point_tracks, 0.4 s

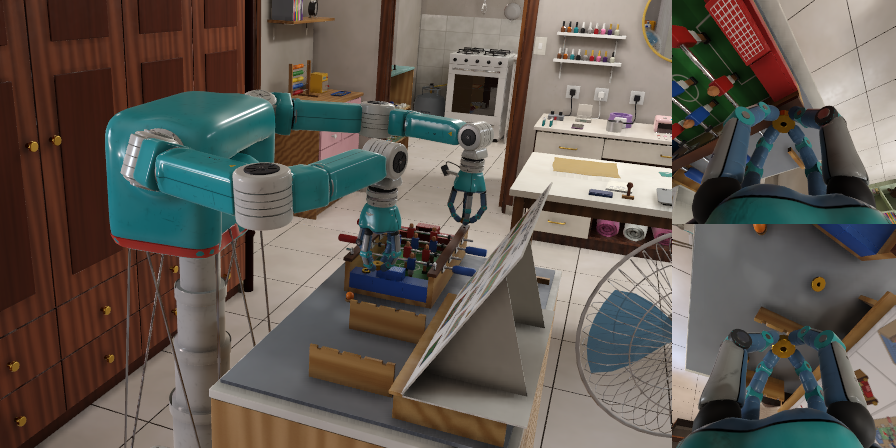R 82 78 1368, -4 94 34, 76 25 -60, 18, tips 0 -17 122, 16 0 122, 0 15 122, -16 0 122. L 331 -15 1768, -6 95 32, 13 -31 94, 19, tips 0 16 123, 16 0 123, 0 -17 123, -16 0 122. Base. Camera 675, 4 -94 -33
0: (380.3, 204.9, 1.327)
1: (369.0, 259.7, 1.379)
2: (384.5, 265.2, 1.356)
3: (0.000, -0.017, 0.122)
4: (0.016, 0.000, 0.122)
5: (0.000, 0.015, 0.122)
6: (-0.016, 0.000, 0.122)
10: (470.2, 171.7, 1.729)
11: (464.1, 214.9, 1.786)
12: (464.9, 219.6, 1.749)
13: (0.000, 0.016, 0.123)
14: (0.016, 0.000, 0.123)
15: (0.000, -0.017, 0.123)
16: (-0.016, 0.000, 0.122)
base: (0.000, 0.000, 0.000)

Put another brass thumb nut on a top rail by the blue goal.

0: (407.8, 198.4, 1.377)
1: (398.1, 253.6, 1.419)
2: (409.6, 255.1, 1.414)
3: (0.000, -0.003, 0.115)
4: (-0.003, 0.000, 0.111)
5: (0.000, -0.004, 0.111)
6: (0.003, 0.000, 0.111)
10: (470.2, 171.7, 1.729)
11: (464.2, 215.8, 1.779)
12: (464.7, 218.6, 1.756)
13: (0.000, 0.005, 0.117)
14: (0.000, 0.003, 0.115)
15: (0.001, -0.001, 0.116)
16: (-0.002, 0.003, 0.115)
